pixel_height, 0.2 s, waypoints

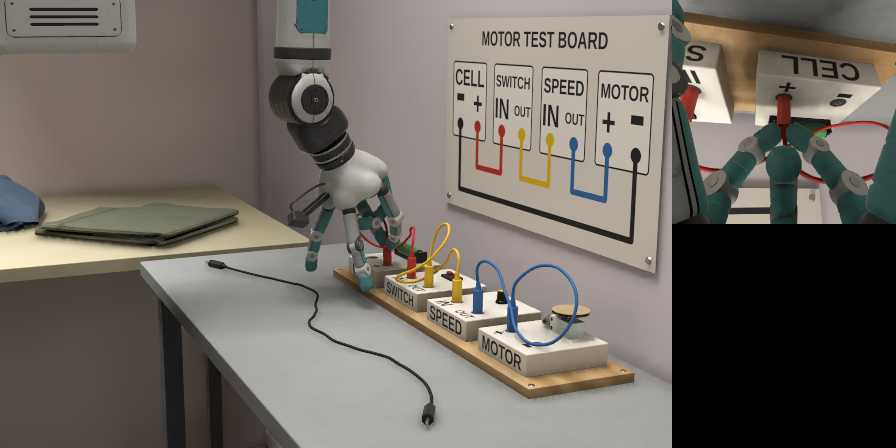R 71 307 1422, 47 84 28, 28 -44 85, 75, tips 0 -107 138, 111 -36 129, 7 5 145, 12 -17 93, -7 -5 145. Base. Camera 383, 0 20 98, 100 1 0

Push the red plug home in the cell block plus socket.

R385239076500500500499t500500500i500500500m486499497r500500500l505513497 B500500500
